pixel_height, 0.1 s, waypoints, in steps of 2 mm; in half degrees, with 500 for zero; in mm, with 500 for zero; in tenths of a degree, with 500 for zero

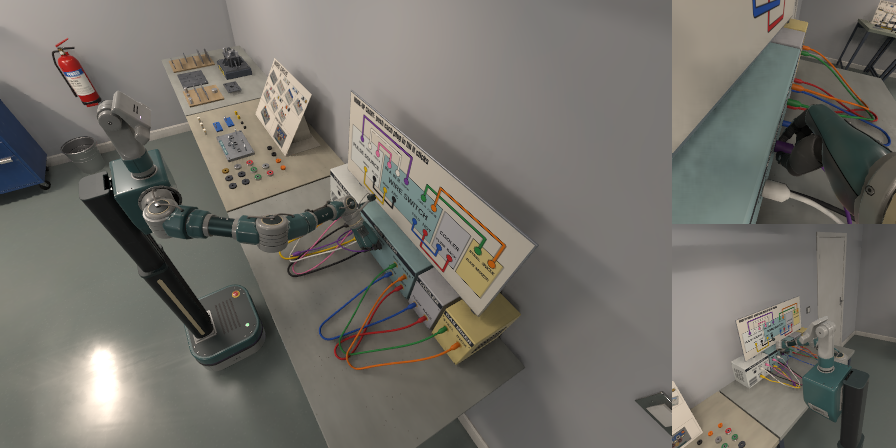R 173 1004 755, 42 89 19, 39 1 -92, 5, tips 10 33 123, 15 60 126, 7 46 62, -10 44 56, -22 42 51. Base. Camera 1979, 0 76 65, 100 -1 0

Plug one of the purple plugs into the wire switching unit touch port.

R378243488501498499495t510538480i509460477m500499500r499499500l500500500 B500500500
